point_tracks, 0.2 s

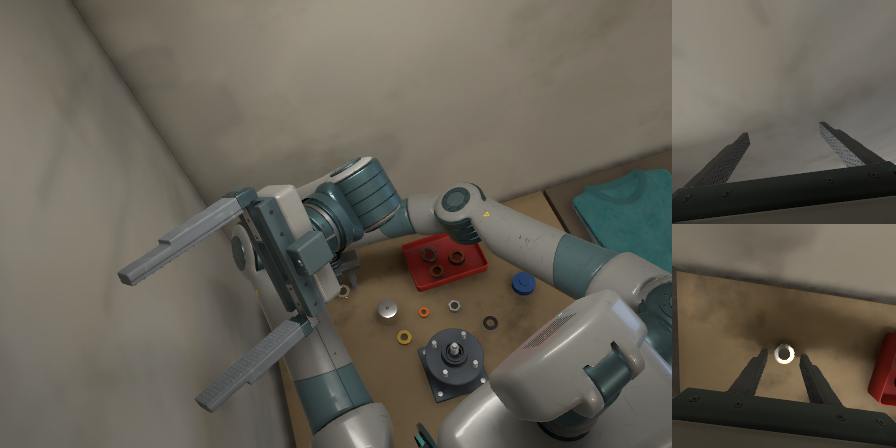R 15 172 1486, 16 52 84, 95 -30 0, 59. L -140 100 482, -66 51 -55, 38 86 35, 128. Camera 1379, -16 -52 -84
0: (333.0, 266.6, 1.385)
1: (326.5, 291.1, 1.486)
2: (354.3, 282.3, 1.486)
10: (274.1, 261.2, 0.548)
11: (213.9, 399.6, 0.508)
12: (133.1, 266.7, 0.456)

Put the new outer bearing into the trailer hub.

0: (333.6, 268.6, 1.398)
1: (327.2, 292.8, 1.499)
2: (354.8, 284.1, 1.499)
10: (273.8, 261.3, 0.548)
11: (213.7, 399.8, 0.508)
12: (132.9, 266.8, 0.456)
